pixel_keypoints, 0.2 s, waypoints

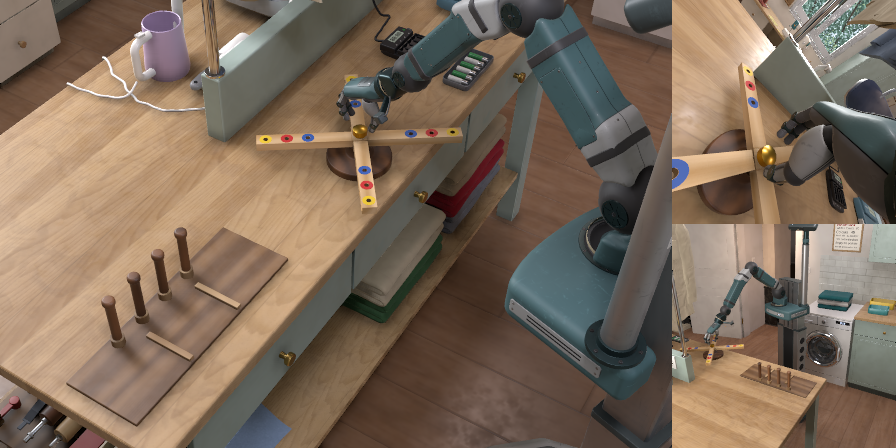R 51 -218 1978, 1 57 82, -76 -53 38, 46, tips 15 17 124, 24 77 125, 6 77 126. Camera 1358, 1 -71 -71

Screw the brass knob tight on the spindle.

R518297496535352503510338498t500499500i500500500m500500500
